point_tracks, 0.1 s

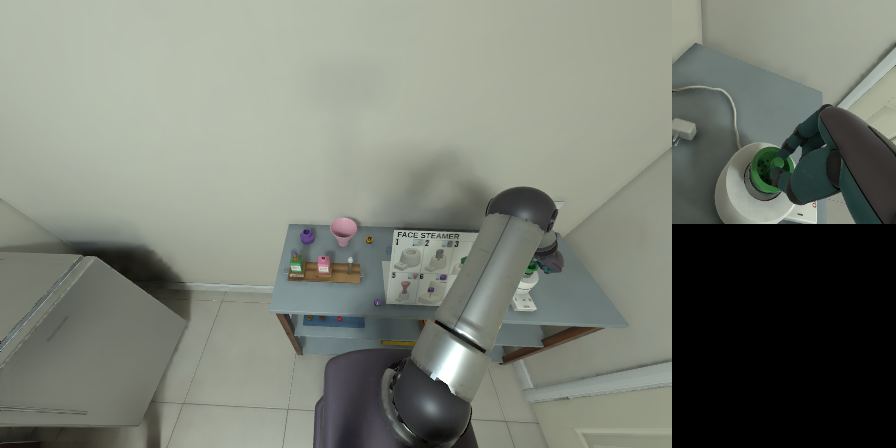R 709 138 837, 7 45 89, 98 15 -16, 1, tips 15 36 123, 16 59 124, 7 45 63, -10 43 56, -22 42 50. Base. Head 0 49. Camera 874, 0 -66 -75
0: (557.8, 249.6, 0.730)
1: (528.7, 260.9, 0.839)
2: (535.0, 261.9, 0.835)
3: (0.015, 0.036, 0.123)
4: (0.016, 0.059, 0.124)
5: (0.007, 0.045, 0.063)
6: (-0.010, 0.043, 0.056)
7: (-0.022, 0.042, 0.050)
base: (0.000, 0.000, 0.000)
head: (-0.001, 0.849)

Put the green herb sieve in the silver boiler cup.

0: (553.6, 253.4, 0.744)
1: (525.6, 263.9, 0.852)
2: (531.7, 264.9, 0.849)
3: (0.016, 0.049, 0.119)
4: (0.018, 0.046, 0.120)
6: (-0.010, 0.044, 0.055)
7: (-0.021, 0.041, 0.051)
head: (-0.002, 0.849)
